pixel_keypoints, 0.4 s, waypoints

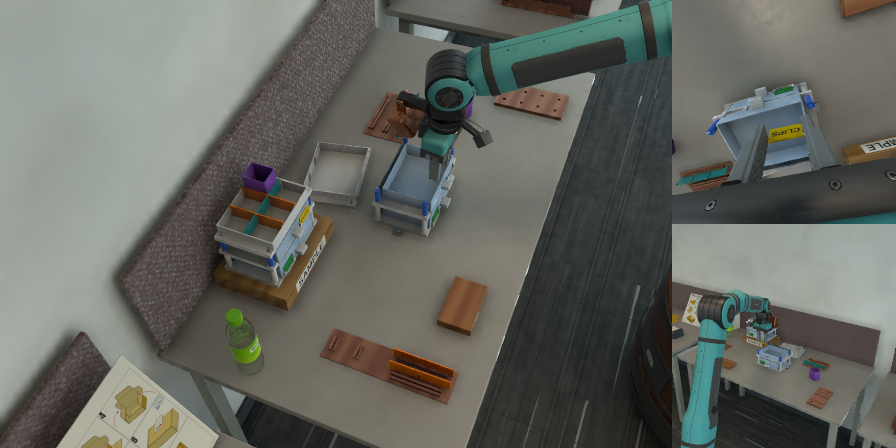R 205 -114 1400, 3 60 80, -46 72 -52, 37. Camera 1860, -8 -62 -78

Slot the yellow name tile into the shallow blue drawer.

R626339561623387556616412559
